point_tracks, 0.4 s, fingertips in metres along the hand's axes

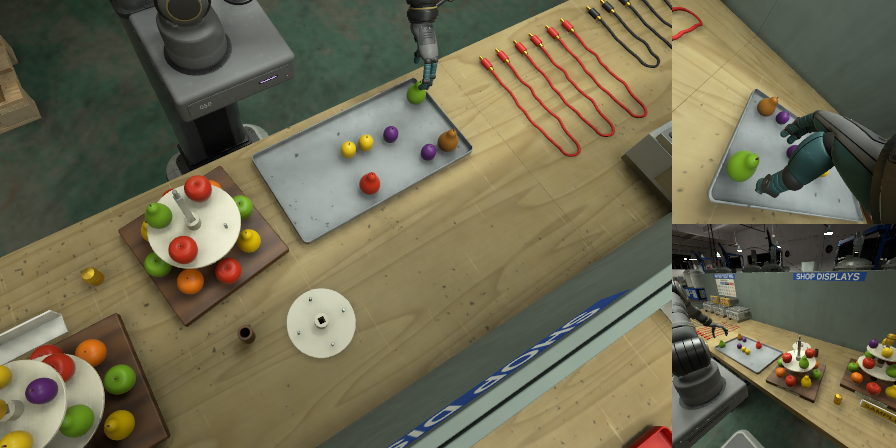R 197 -351 1024, -7 38 92, 18 91 -37, 63, tips 13 1 105, 18 77 106, 3 77 106. Base. Camera 909, 6 -38 -92
0: (434.3, 30.5, 0.914)
1: (415.7, 57.3, 1.040)
2: (424.8, 85.7, 1.009)
3 thumb: (0.013, 0.001, 0.105)
4 index: (0.018, 0.077, 0.106)
5 middle: (0.003, 0.077, 0.106)
base: (0.000, 0.000, 0.000)

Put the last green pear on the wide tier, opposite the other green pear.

0: (437.1, 32.7, 0.927)
1: (418.1, 58.6, 1.053)
2: (428.7, 86.8, 1.023)
4 index: (0.018, 0.078, 0.106)
